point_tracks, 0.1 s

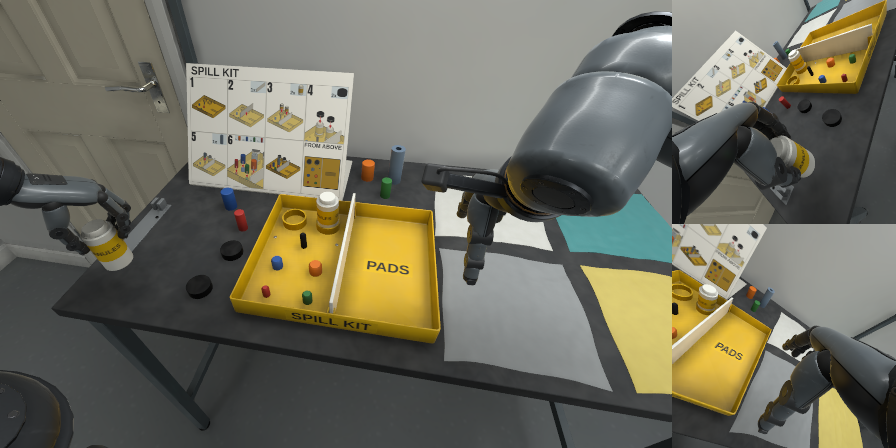R 180 21 426, 0 73 69, 30 -66 69, 96, tips 17 -13 122, 29 106 123, 6 107 125, -18 107 121. L -395 21 543, 0 73 69, -70 49 -51, 42, tips 17 -15 124, 26 -72 125, 6 -74 125, -14 -67 121. Base. Head 17 43. Camera 522, 0 -73 -69
0: (503.2, 161.0, 0.344)
1: (470.7, 271.9, 0.386)
2: (470.9, 211.1, 0.466)
3: (0.017, -0.013, 0.122)
4: (0.029, 0.106, 0.123)
5: (0.006, 0.107, 0.125)
6: (-0.018, 0.107, 0.121)
10: (59.8, 177.1, 0.460)
11: (81.7, 245.1, 0.527)
12: (121.0, 226.4, 0.559)
13: (0.017, -0.015, 0.124)
14: (0.026, -0.072, 0.125)
15: (0.006, -0.074, 0.125)
16: (-0.014, -0.067, 0.121)
base: (0.000, 0.000, 0.000)
head: (0.301, 0.757)

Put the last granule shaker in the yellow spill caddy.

0: (503.3, 161.0, 0.344)
1: (470.7, 271.8, 0.386)
2: (470.9, 211.1, 0.467)
10: (74.1, 166.4, 0.461)
11: (99.1, 233.5, 0.531)
12: (128.1, 219.5, 0.556)
13: (0.018, -0.025, 0.123)
14: (0.026, -0.069, 0.124)
15: (0.006, -0.069, 0.124)
